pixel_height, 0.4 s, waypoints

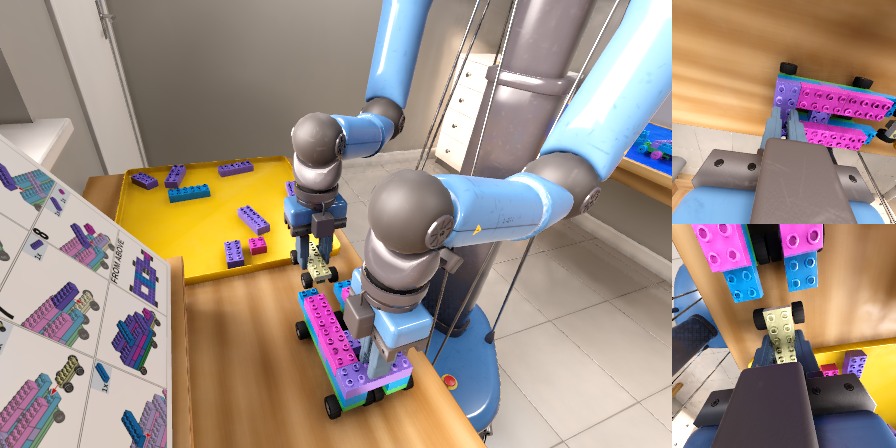R -12 409 479, 0 100 0, -92 0 -39, 30. L 77 385 260, 0 100 0, -38 0 93, 12. Base. Camera 472, 4 57 82, 100 -7 0

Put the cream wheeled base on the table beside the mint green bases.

R312264048500500500470 L375361082 B500500500
